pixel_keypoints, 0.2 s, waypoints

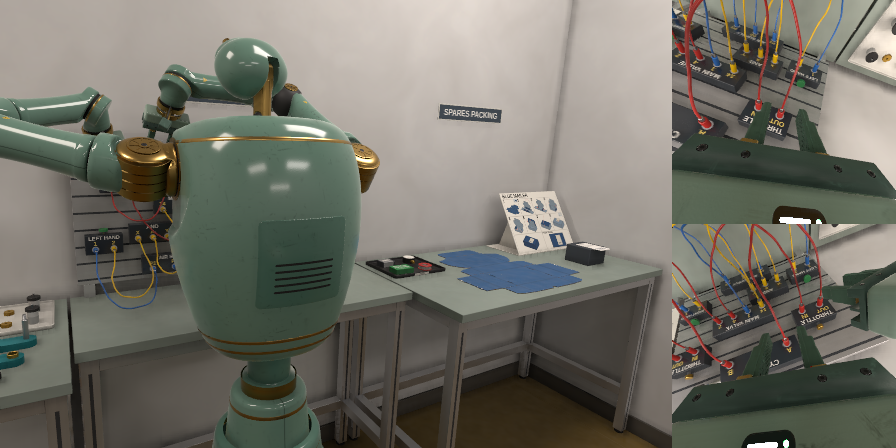R -492 -204 1265, -45 72 53, -83 -12 -54, 36. L -611 -131 1234, -15 71 69, -86 25 -45, 36. Base. Camera 523, 5 -98 -20

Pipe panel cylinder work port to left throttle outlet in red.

R336345470335404471313397471 L267379478264439479287433480 B500500500
